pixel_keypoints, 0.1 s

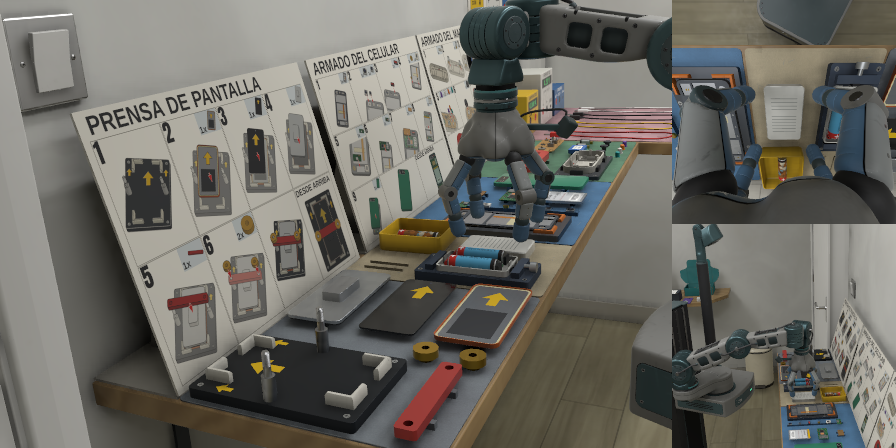R 234 -8 1066, 8 95 29, -95 16 -26, 104, tips 0 -62 158, 61 0 157, 0 61 157, -61 0 158. Camera 379, -8 -95 -30

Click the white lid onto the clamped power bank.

R658371501698482501619503500t500500500i500500500m500500500r500500500
